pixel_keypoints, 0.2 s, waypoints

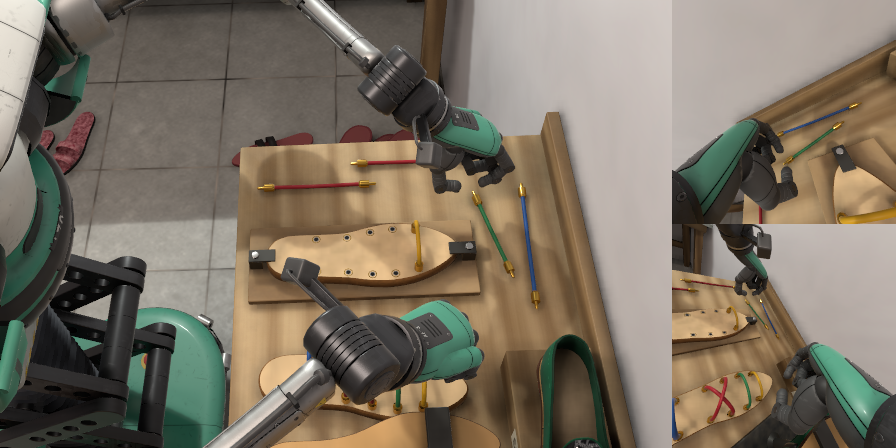R 92 147 851, 3 54 84, 80 -52 31, 8, tips 17 31 106, 18 63 107, 6 44 74, -10 40 66, -21 39 59. L 176 -47 1074, 4 63 77, -98 17 -9, 12, tips 18 -28 107, 17 -66 108, 6 -43 74, -10 -40 66, -21 -39 60. Base. Camera 1813, -3 -54 -84

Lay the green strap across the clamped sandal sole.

R593629500t500499500i500500501m500500500r500500500l500500499 L650365514630455519649448519t500501500i500500500m500500500r500500500l500500500 B500500500
